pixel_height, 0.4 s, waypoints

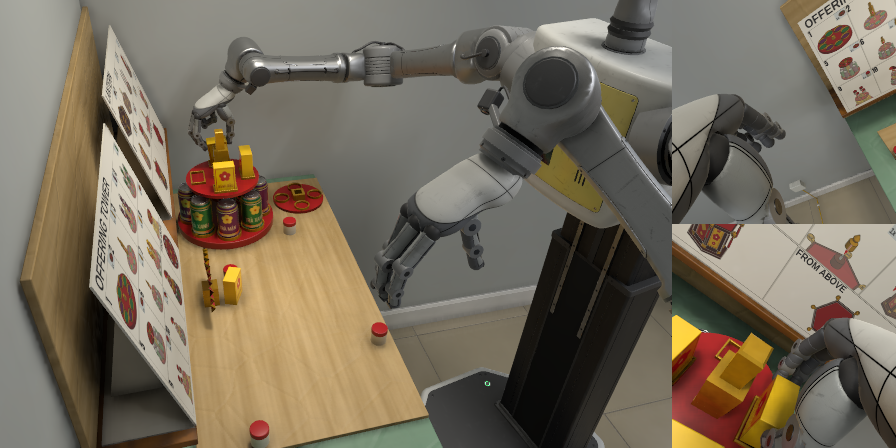R -282 723 1345, 7 100 2, -96 8 -25, 45, tips 13 18 134, 26 78 136, 7 79 135, -11 46 60. L 123 433 516, 0 100 0, 90 0 43, 104, tips 9 10 133, 25 -112 135, 7 -113 135, -11 -113 131. Base. Camera 948, 2 59 81, 100 -4 0

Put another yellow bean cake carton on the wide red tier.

R214142221497500501486t501520496i499489498m500489497r500499501 L429268516500500500500 B500500501
